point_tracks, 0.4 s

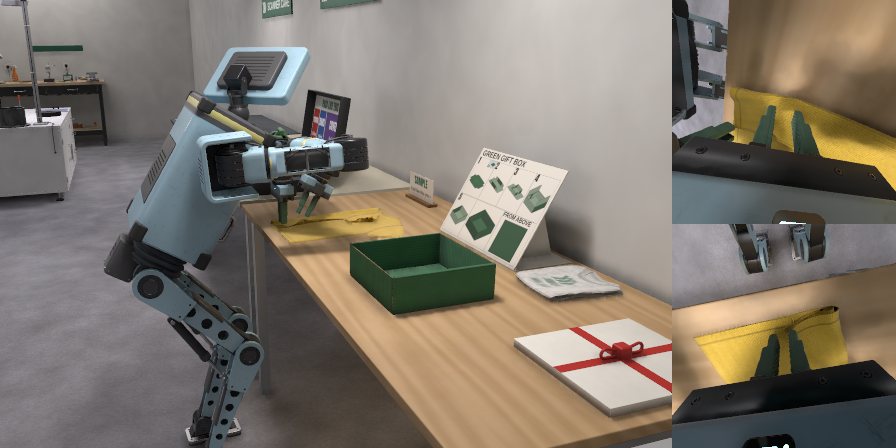R -175 -16 2131, 1 96 27, -36 -25 90, 14. L -112 -42 2239, -44 90 9, 82 35 45, 24. Base. Camera 1404, -1 -96 -27
0: (280.8, 182.4, 2.098)
1: (283.4, 219.4, 2.115)
2: (280.4, 216.8, 2.146)
10: (317.7, 179.5, 2.228)
11: (308.0, 213.1, 2.249)
12: (297.3, 208.5, 2.229)
base: (0.000, 0.000, 0.000)

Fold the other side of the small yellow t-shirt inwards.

0: (294.0, 179.4, 2.045)
1: (298.9, 218.0, 2.055)
2: (291.0, 214.2, 2.101)
10: (314.8, 171.4, 2.195)
11: (310.2, 206.6, 2.224)
12: (295.7, 202.3, 2.199)
